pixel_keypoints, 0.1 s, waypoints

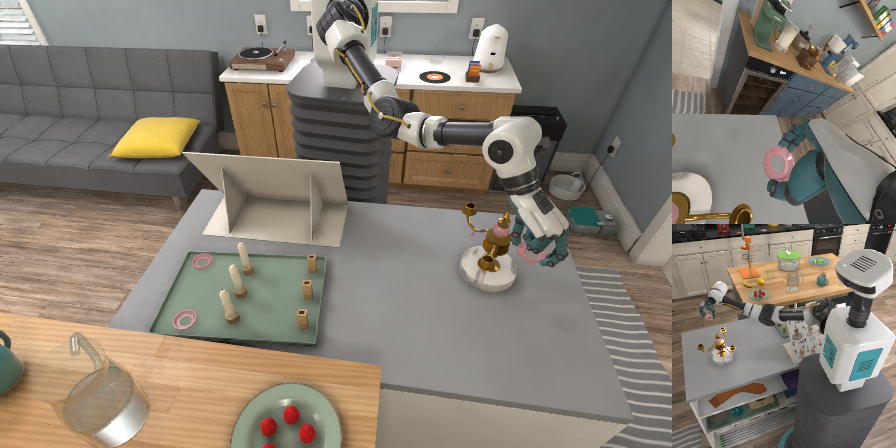R 392 50 765, 3 74 67, 63 51 -58, 48, tips 15 15 124, 24 78 125, 6 78 125, -10 43 56, -22 41 51. Base. Camera 798, -3 -74 -68

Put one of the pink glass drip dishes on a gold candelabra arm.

R720457537687514527711535540t501519497i499489499m500490498r500500500l500500500 B500500500
